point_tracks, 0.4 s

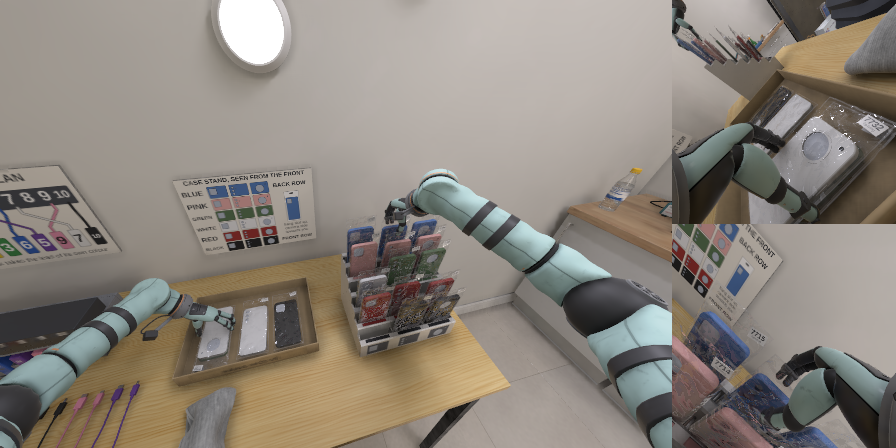R 164 6 635, -4 75 66, -23 -65 72, 40, tips 13 12 105, 20 64 106, 5 65 106. L -362 319 673, 3 82 57, -97 16 -17, 79, tips 13 6 105, 18 -85 105, 3 -85 105. Base. Head 6 32. Camera 675, 0 -82 -57
0: (403.1, 189.2, 0.556)
1: (397.4, 232.4, 0.613)
2: (388.5, 218.6, 0.656)
3: (0.013, 0.012, 0.105)
4: (0.020, 0.064, 0.106)
5: (0.005, 0.065, 0.106)
10: (199.6, 304.6, 0.605)
11: (196.9, 332.9, 0.665)
12: (231.9, 325.1, 0.682)
13: (0.013, 0.006, 0.105)
14: (0.018, -0.085, 0.105)
15: (0.003, -0.085, 0.105)
base: (0.000, 0.000, 0.000)
head: (0.106, 0.557)

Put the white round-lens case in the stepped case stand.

0: (403.2, 189.3, 0.555)
1: (398.2, 233.8, 0.609)
2: (387.8, 217.5, 0.660)
3: (0.013, 0.006, 0.104)
4: (0.020, 0.069, 0.106)
5: (0.005, 0.069, 0.105)
10: (199.5, 304.9, 0.605)
11: (199.6, 332.5, 0.667)
12: (229.3, 325.9, 0.681)
13: (0.013, 0.001, 0.105)
14: (0.018, -0.081, 0.106)
15: (0.003, -0.084, 0.105)
head: (0.106, 0.559)
